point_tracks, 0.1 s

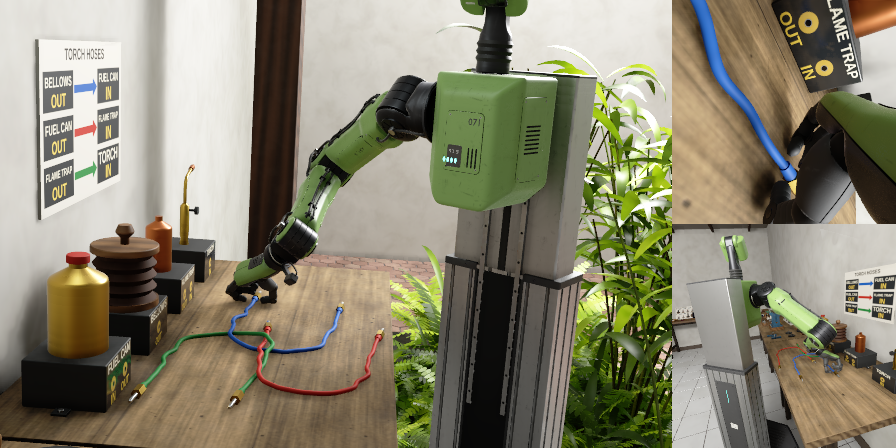R -181 174 1837, 2 72 69, -99 -6 10, 16, tips 17 25 106, 17 70 107, 6 43 74, -10 40 66. Base. Camera 558, 6 -98 -21
0: (248.3, 264.3, 1.753)
1: (261.6, 302.0, 1.835)
2: (245.4, 300.8, 1.838)
3: (0.017, 0.025, 0.106)
4: (0.017, 0.070, 0.107)
5: (0.006, 0.043, 0.074)
6: (-0.010, 0.040, 0.066)
base: (0.000, 0.000, 0.000)

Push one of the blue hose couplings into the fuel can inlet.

0: (248.0, 265.8, 1.754)
1: (260.8, 303.2, 1.836)
2: (246.1, 302.2, 1.839)
3: (0.018, 0.029, 0.106)
4: (0.017, 0.066, 0.109)
